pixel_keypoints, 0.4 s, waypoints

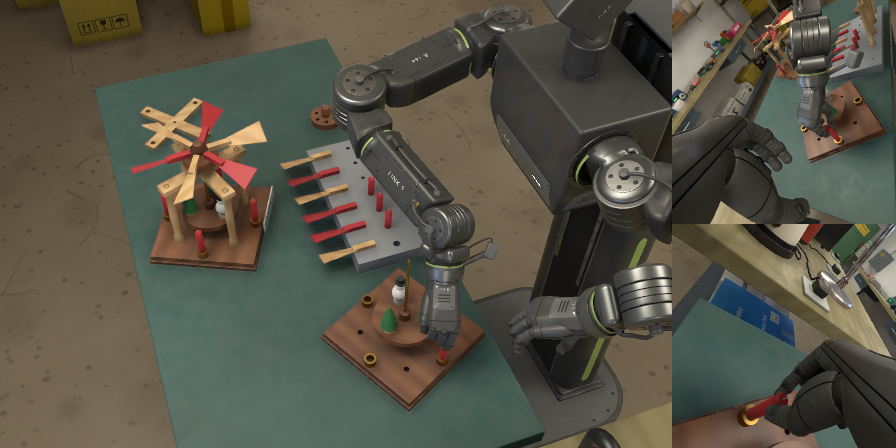R 181 193 1350, 0 66 75, -6 75 -66, 1, tips 14 30 105, 14 50 105, 6 38 52, -8 36 47, -18 35 43. L 292 163 1136, 1 65 76, 90 32 -29, 36, tips 12 -15 104, 18 -63 105, 3 -64 105, -10 -64 102, -23 -66 92. Base. Camera 1233, -1 -66 -75

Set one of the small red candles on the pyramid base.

R615612505607669503607681506t502516494i502484494m500500500r500500500l500500500 L723596500726683499684660501t500500500i500500500m500500500r500499500 B500500500
